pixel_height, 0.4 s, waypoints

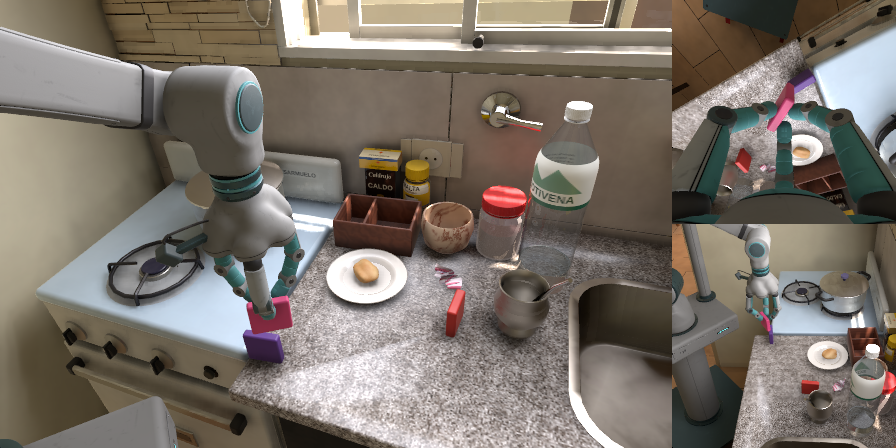R -138 451 468, 0 100 0, -18 0 98, 17, tips 0 -21 179, 14 9 178, -16 10 178. Camera 608, -5 58 81, 100 9 0

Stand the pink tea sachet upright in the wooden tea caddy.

R290252170500466500486t500503499i500497499m502498499
